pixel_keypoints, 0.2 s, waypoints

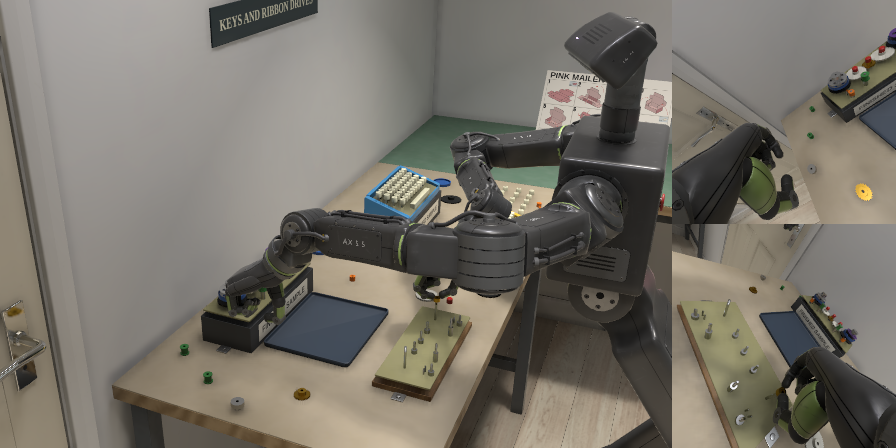R 206 156 1581, -1 91 41, -99 4 -10, 2, tips 17 34 107, 18 57 108, 6 44 65, -10 42 57, -21 41 52. L -134 165 1288, 0 91 42, 92 17 -36, 14, tips 17 -26 106, 17 -67 108, 6 -43 74, -10 -40 66, -21 -39 60. Base. Camera 1687, 0 -91 -41

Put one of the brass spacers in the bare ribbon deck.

R601535501601612501593613501t500504498i500495498m500500501r500500500l500500500 L417550501430648499411640501t500500500i500500500m499500501r500500500l500500499 B500500500
